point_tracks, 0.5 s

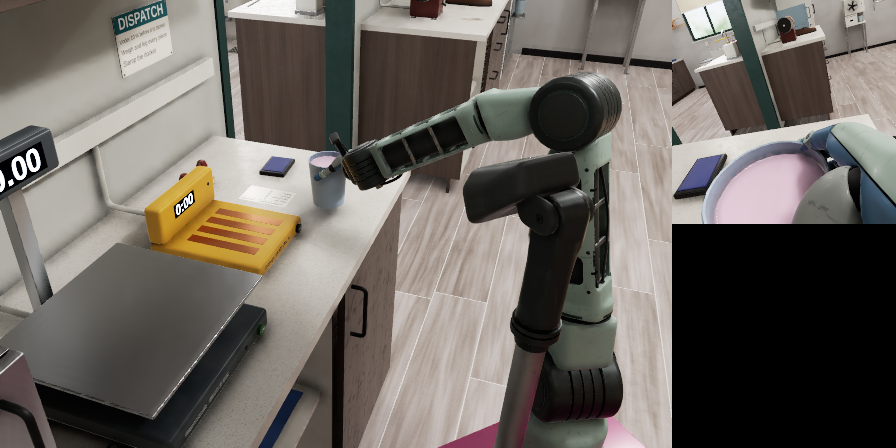R -17 -128 1422, -70 25 67, 53 -44 72, 81, tips 10 -5 104, 17 94 102, 3 88 105, -11 87 103, -24 89 84. Camera 753, 1 -85 -52
0: (365.9, 150.7, 1.342)
1: (315.7, 176.0, 1.385)
2: (339.1, 159.6, 1.458)
3: (0.010, -0.005, 0.104)
4: (0.017, 0.094, 0.102)
5: (0.003, 0.088, 0.105)
6: (-0.011, 0.087, 0.103)
7: (-0.024, 0.089, 0.084)

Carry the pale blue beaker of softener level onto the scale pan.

0: (366.8, 141.8, 1.330)
1: (317.6, 166.4, 1.378)
2: (338.3, 152.2, 1.442)
3: (0.014, 0.028, 0.106)
4: (0.017, 0.075, 0.107)
5: (0.003, 0.076, 0.106)
6: (-0.011, 0.083, 0.103)
7: (-0.023, 0.089, 0.085)
